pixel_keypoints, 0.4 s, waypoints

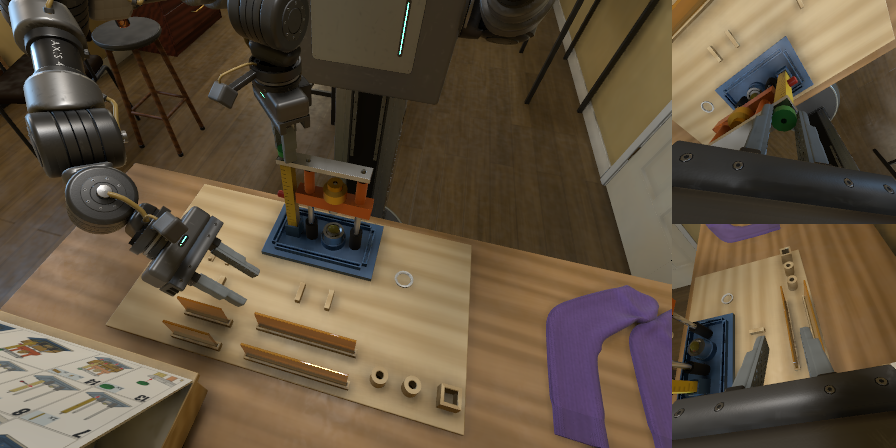R -136 89 505, 72 56 40, -26 76 -59, 38. L -85 -127 575, -3 60 80, -47 -71 53, 27. Base. Camera 1442, 2 -61 -80

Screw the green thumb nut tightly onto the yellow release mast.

R333523500 L441287500447374500451398501 B500500500
